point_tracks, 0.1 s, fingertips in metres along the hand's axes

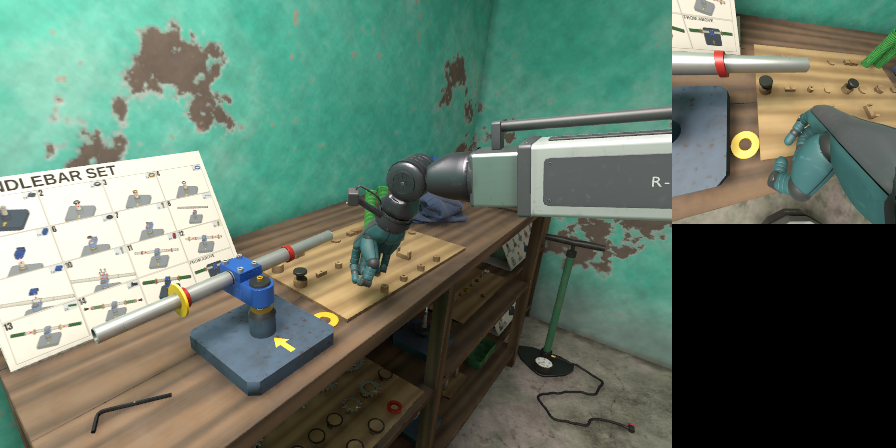R 41 116 731, -22 97 -5, -22 0 98, 6, tips 18 30 104, 18 66 105, 6 37 87, -9 31 78, -19 32 70. Base. Camera 433, 2 -93 -36
0: (371.2, 222.8, 0.737)
1: (359.1, 287.0, 0.718)
2: (355.3, 284.8, 0.743)
3 thumb: (0.018, 0.030, 0.104)
4 index: (0.018, 0.066, 0.105)
5 middle: (0.006, 0.037, 0.087)
6 ring: (-0.009, 0.031, 0.078)
7 little: (-0.019, 0.032, 0.070)
base: (0.000, 0.000, 0.000)

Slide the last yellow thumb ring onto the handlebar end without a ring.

0: (363.4, 225.3, 0.725)
1: (355.3, 291.2, 0.715)
2: (350.0, 287.9, 0.740)
3 thumb: (0.017, 0.030, 0.104)
5 middle: (0.007, 0.036, 0.087)
7 little: (-0.018, 0.032, 0.071)
